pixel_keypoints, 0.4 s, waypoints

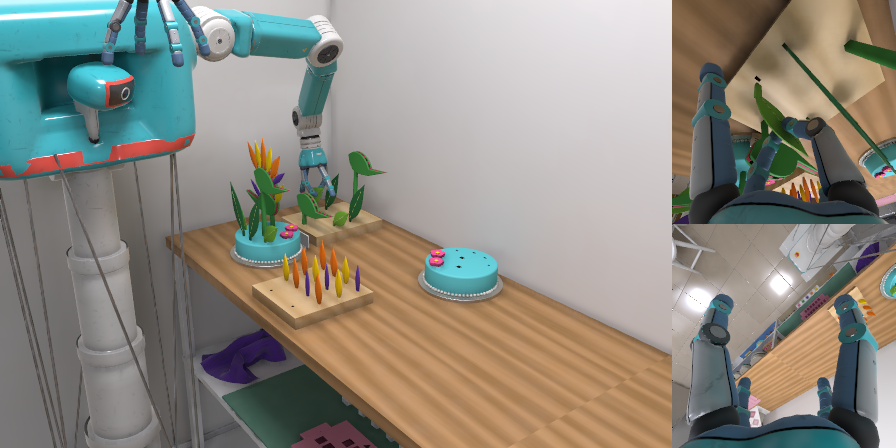R -257 -247 985, 0 93 37, 82 -22 53, 126, tips 0 -73 123, 72 0 123, 0 72 123, -72 0 123. L -54 -90 1938, 12 97 20, 82 -21 53, 0, tips 0 6 122, 81 0 120, 0 -5 123, -80 0 120. Base. Camera 738, -1 -93 -37

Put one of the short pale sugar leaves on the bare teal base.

R314125500t500500500 L475379496t500482487i503500498m500526479r505500502 B500500500
